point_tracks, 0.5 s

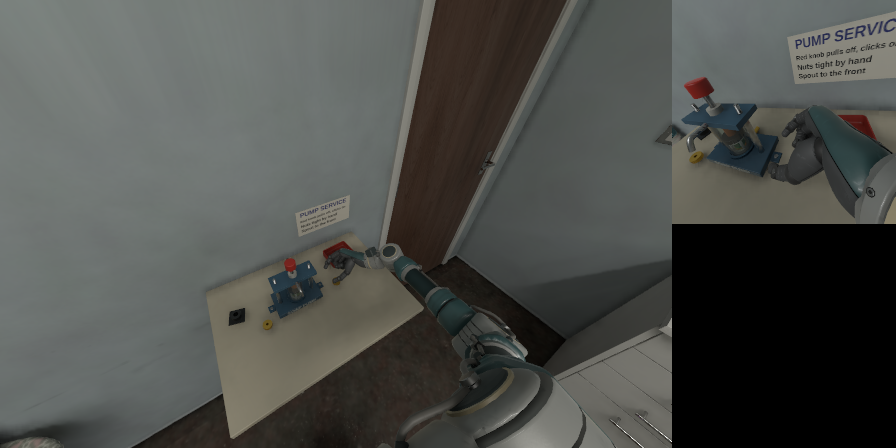R -17 170 789, -70 70 16, -51 -64 58, 31, tips 15 14 124, 15 77 125, 6 44 74, -10 40 66, -22 39 59. Base. Camera 1620, 0 -76 -65
0: (354.4, 248.3, 0.769)
1: (333.7, 277.0, 0.774)
2: (326.6, 266.0, 0.803)
3: (0.015, 0.014, 0.124)
4: (0.015, 0.077, 0.125)
5: (0.006, 0.044, 0.074)
6: (-0.010, 0.040, 0.066)
7: (-0.022, 0.039, 0.059)
base: (0.000, 0.000, 0.000)

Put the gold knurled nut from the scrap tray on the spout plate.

0: (348.9, 246.2, 0.756)
1: (338.2, 277.2, 0.789)
2: (329.4, 267.8, 0.814)
3: (0.015, 0.016, 0.124)
5: (0.007, 0.043, 0.074)
7: (-0.021, 0.039, 0.059)
